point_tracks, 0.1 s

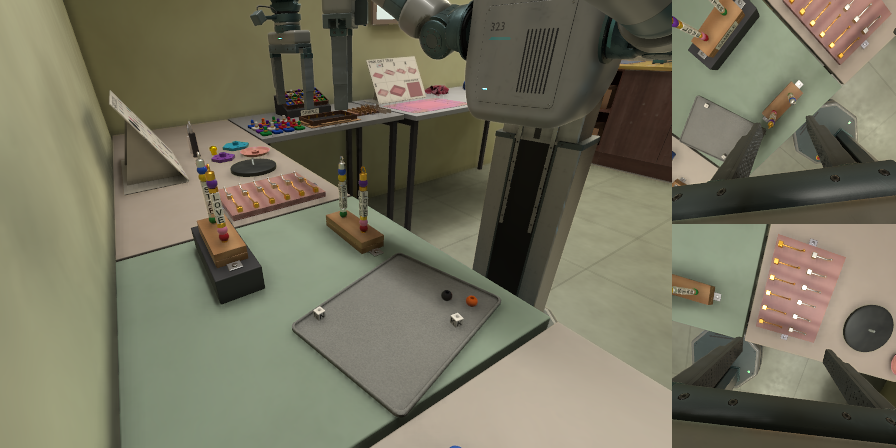R -111 -327 922, 4 88 47, -62 -35 70, 128. L 15 -239 659, 4 88 48, 14 -48 87, 70. Base. Camera 400, -4 -88 -47
0: (288.8, 51.1, 0.865)
1: (309.2, 104.0, 0.870)
2: (279.5, 98.4, 0.974)
10: (341.0, 26.4, 0.602)
11: (345.3, 94.8, 0.698)
12: (339.9, 102.5, 0.620)
base: (0.000, 0.000, 0.000)

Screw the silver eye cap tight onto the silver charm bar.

0: (288.7, 51.1, 0.866)
1: (309.1, 103.9, 0.871)
2: (279.4, 98.5, 0.974)
10: (341.6, 23.7, 0.598)
11: (346.0, 92.9, 0.694)
12: (340.6, 100.3, 0.616)
